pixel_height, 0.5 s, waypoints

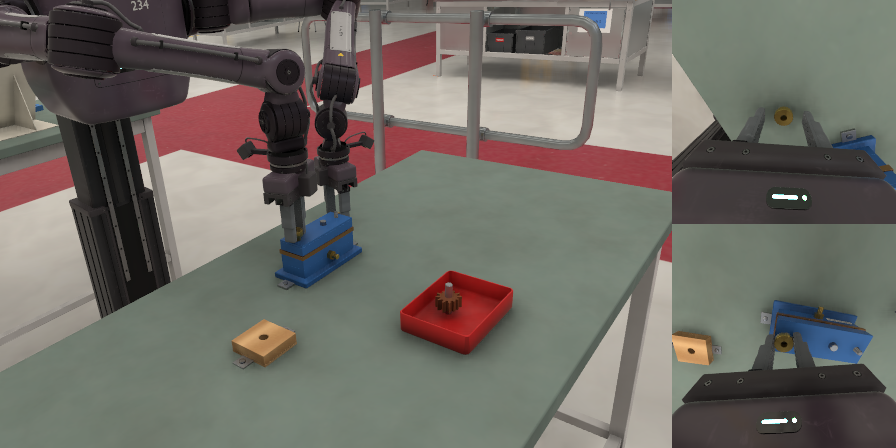R -103 456 969, 0 100 0, 40 0 92, 26. L -30 528 1205, 0 100 0, 48 0 -88, 54. Base. Camera 552, -3 42 91, 100 6 0

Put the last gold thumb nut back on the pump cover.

R294231095500501499513 L337214018500500500460 B500500500
